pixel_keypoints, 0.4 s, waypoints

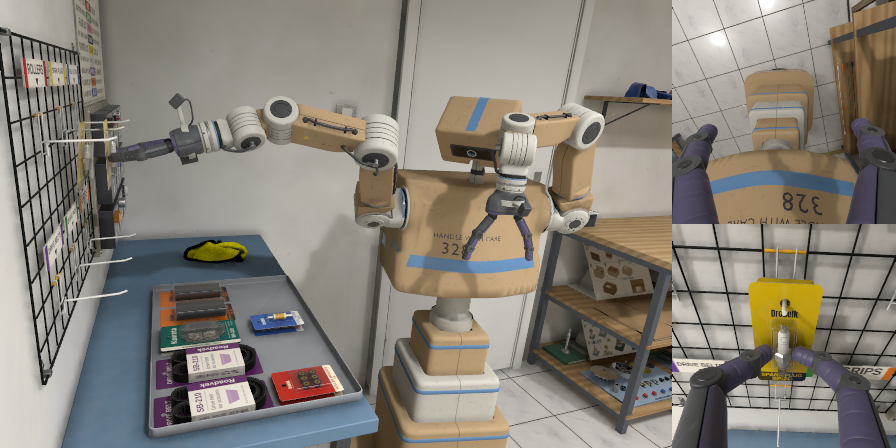R -392 -123 826, -92 26 -28, -35 -28 89, 17, tips 0 -18 145, 0 16 145. L 364 68 1029, -6 96 28, -99 -2 -15, 126, tips 0 75 146, 0 -74 147. Base. Camera 566, 7 -96 -28

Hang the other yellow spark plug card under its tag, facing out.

R350376500282399496284393504t500495501i500505500 L669466500630543500690544500 B500500500
